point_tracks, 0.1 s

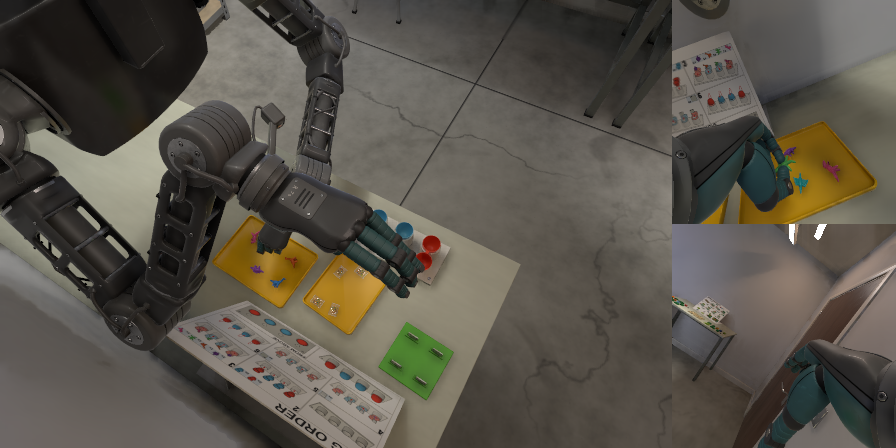R 41 39 509, 49 61 63, 70 16 -70, 96, tips 15 -12 123, 21 106 124, 4 106 125, -13 107 122. L -151 39 1036, -16 33 93, 51 -78 36, 0, tips 17 -38 107, 18 -58 108, 6 -44 68, -10 -41 61. Base. Camera 995, -7 -45 -89
0: (317.7, 189.0, 0.434)
1: (335.6, 246.5, 0.550)
2: (411.0, 267.9, 0.469)
3: (0.015, -0.012, 0.123)
4: (0.021, 0.106, 0.124)
5: (0.004, 0.106, 0.125)
6: (-0.013, 0.107, 0.122)
10: (272.4, 223.1, 0.924)
11: (273.7, 236.2, 1.040)
12: (269.0, 242.9, 1.032)
13: (0.017, -0.038, 0.107)
14: (0.018, -0.058, 0.108)
15: (0.006, -0.044, 0.068)
16: (-0.010, -0.041, 0.061)
base: (0.000, 0.000, 0.000)

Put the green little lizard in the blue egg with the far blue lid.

0: (317.8, 189.0, 0.434)
1: (335.6, 246.6, 0.550)
2: (411.0, 268.0, 0.469)
10: (302.2, 216.4, 0.922)
11: (292.8, 230.3, 1.034)
12: (289.9, 237.9, 1.026)
13: (0.018, -0.041, 0.105)
14: (0.019, -0.055, 0.107)
